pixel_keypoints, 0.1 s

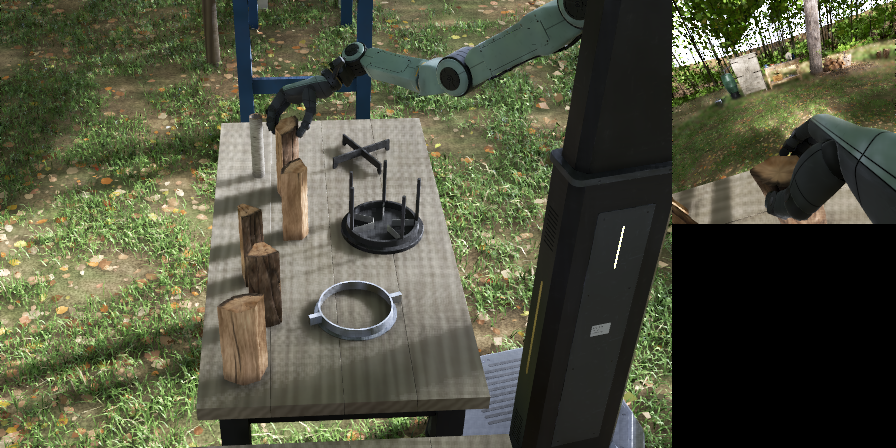R -127 -247 2412, -28 94 -20, -93 -21 30, 56, tips 20 19 149, 27 95 150, 5 93 150, -16 94 145. Base. Camera 1412, 0 -81 -59

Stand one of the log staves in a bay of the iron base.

R464293500461359501440353499t500505500i500489500m500489500r500488500 B500500500
